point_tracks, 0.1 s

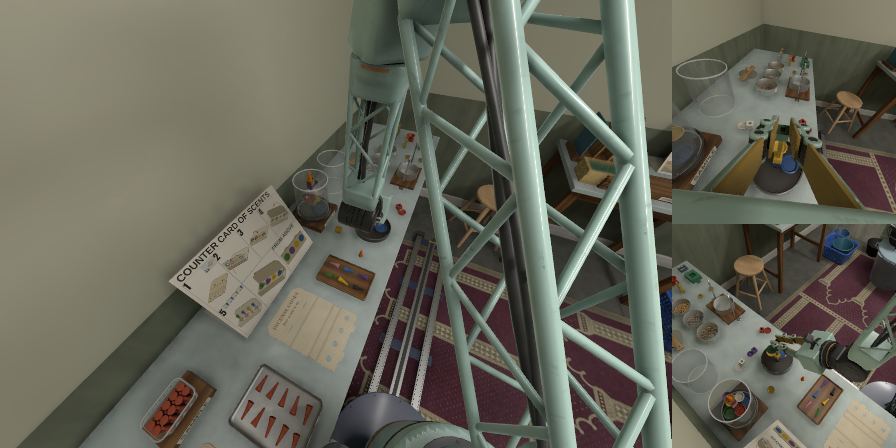R 161 -104 857, 31 -22 93, 93 28 -25, 22. Base. Camera 781, 0 -66 -76
0: (372.3, 199.8, 0.746)
1: (371.9, 194.6, 0.862)
2: (382.5, 197.3, 0.852)
base: (0.000, 0.000, 0.000)

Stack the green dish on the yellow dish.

0: (371.2, 206.5, 0.769)
1: (372.2, 200.8, 0.884)
2: (380.0, 202.9, 0.876)
